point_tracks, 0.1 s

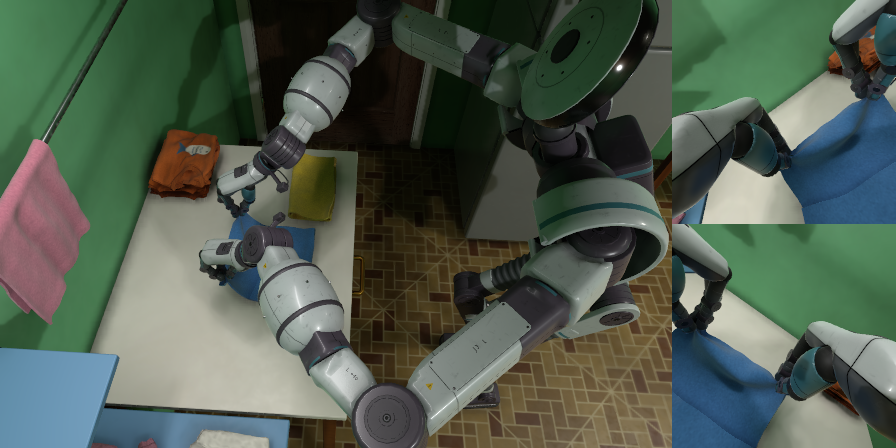R -271 -37 1353, -14 62 77, -99 -3 -15, 0, tips 20 45 154, 29 59 154, 6 60 155. L -279 119 1250, -12 54 84, 97 24 -1, 0, tips 20 -47 154, 25 -65 155, 6 -64 154. Base. Camera 1963, 1 -59 -81
0: (234.6, 179.3, 1.260)
1: (239.1, 209.7, 1.354)
2: (231.6, 209.4, 1.351)
3: (0.020, 0.045, 0.154)
4: (0.029, 0.059, 0.154)
5: (0.006, 0.060, 0.155)
10: (220.7, 246.7, 1.150)
11: (228.0, 271.3, 1.250)
12: (220.3, 269.4, 1.250)
13: (0.020, -0.047, 0.154)
14: (0.025, -0.065, 0.155)
15: (0.006, -0.064, 0.154)
base: (0.000, 0.000, 0.000)

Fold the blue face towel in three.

0: (238.2, 177.7, 1.255)
1: (241.8, 208.2, 1.349)
2: (234.3, 207.9, 1.346)
3: (0.025, 0.077, 0.141)
4: (0.029, 0.044, 0.146)
5: (0.007, 0.052, 0.150)
10: (224.1, 245.8, 1.143)
11: (230.5, 270.4, 1.243)
12: (222.8, 268.5, 1.244)
13: (0.025, -0.077, 0.142)
14: (0.029, -0.044, 0.147)
15: (0.007, -0.057, 0.150)
